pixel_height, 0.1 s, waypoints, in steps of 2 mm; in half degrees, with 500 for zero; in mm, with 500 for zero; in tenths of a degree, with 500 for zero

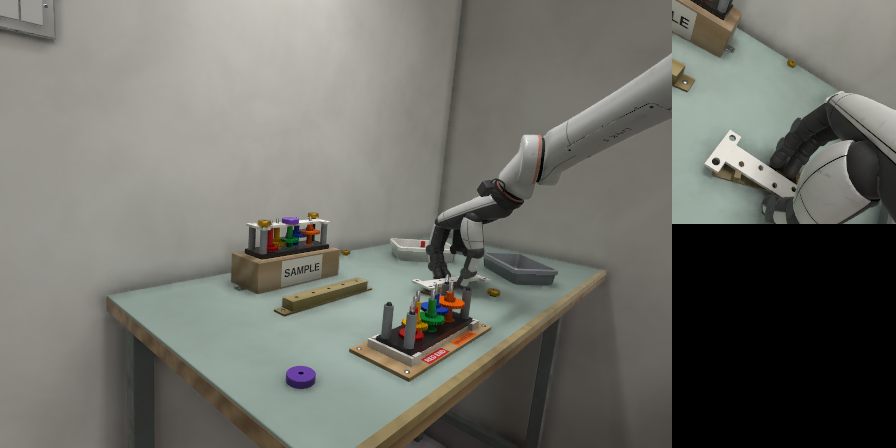R 265 235 836, -2 100 3, -53 -3 85, 33, tips 21 39 177, 34 94 178, 9 94 178, -14 57 94, -30 55 85. Base. Camera 1065, 1 17 99, 100 -7 0

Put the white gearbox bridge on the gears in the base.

R452275415500500500489t500506500i500495500m500494500r500501499l500501500 B500500500
